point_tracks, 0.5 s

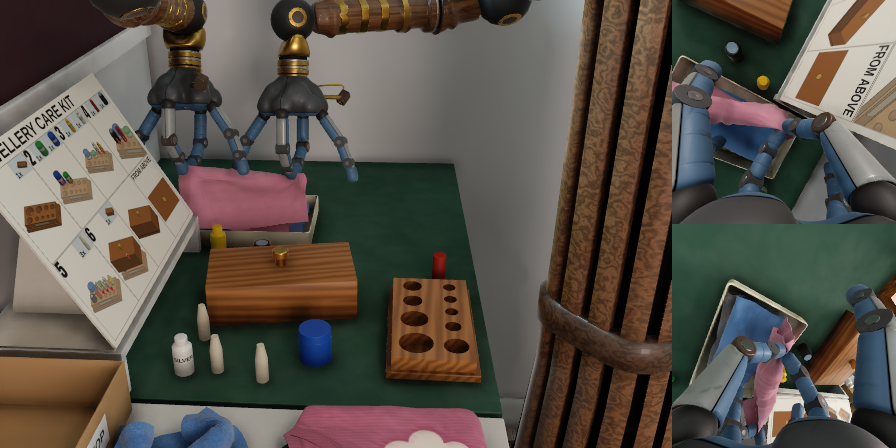R -82 -97 1401, -1 99 14, -28 13 -95, 0, tips 0 -10 175, 116 0 177, 0 9 173, -116 0 177. L -277 -104 1363, 0 100 7, -32 6 -94, 0, tips 0 10 175, 116 0 177, 0 -9 173, -116 0 177. Base. Camera 652, -1 -90 -44
0: (292.0, 107.8, 1.385)
1: (293.8, 171.5, 1.411)
2: (290.2, 172.2, 1.392)
3: (0.000, -0.010, 0.175)
4: (0.116, 0.000, 0.177)
5: (0.000, 0.009, 0.173)
6: (-0.116, 0.000, 0.177)
10: (184.1, 100.8, 1.355)
11: (181.9, 166.3, 1.354)
12: (187.5, 166.5, 1.373)
13: (0.000, 0.010, 0.175)
14: (0.116, 0.000, 0.177)
15: (0.000, -0.009, 0.173)
16: (-0.116, 0.000, 0.177)
base: (0.000, 0.000, 0.000)

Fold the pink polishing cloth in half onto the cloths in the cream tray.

0: (290.7, 114.2, 1.390)
1: (292.4, 177.5, 1.417)
2: (288.8, 178.3, 1.398)
3: (0.000, -0.001, 0.168)
5: (0.000, -0.005, 0.164)
10: (181.7, 105.2, 1.359)
11: (179.3, 170.6, 1.357)
12: (185.0, 170.7, 1.376)
13: (0.000, -0.001, 0.168)
15: (0.000, 0.004, 0.164)
